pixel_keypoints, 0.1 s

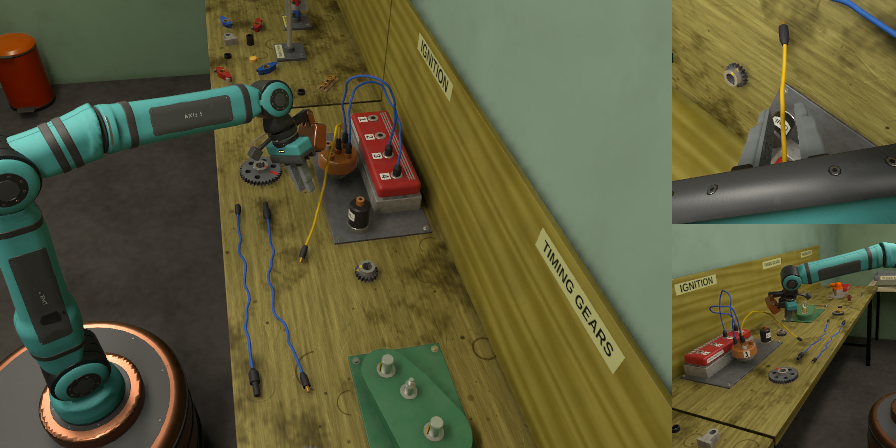R -74 -91 1351, 33 83 45, -71 -10 70, 24. Camera 1884, 3 -71 -71

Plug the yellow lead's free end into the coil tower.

R450380492472450491462447494
